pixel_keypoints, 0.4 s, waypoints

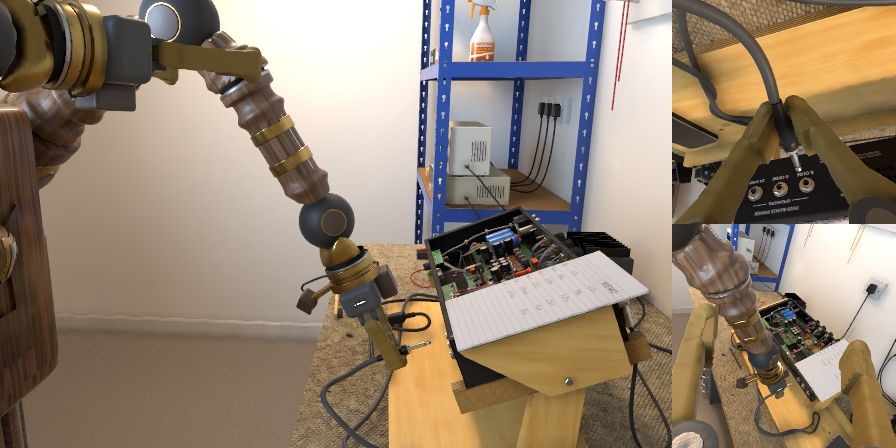R -123 -148 523, 59 -12 80, 81 13 -57, 100. L 79 180 753, 43 88 18, 9 -24 97, 3. Camera 478, 0 -97 -24

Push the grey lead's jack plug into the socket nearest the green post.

R249241500329267500415261500 L531575498566685496566695501
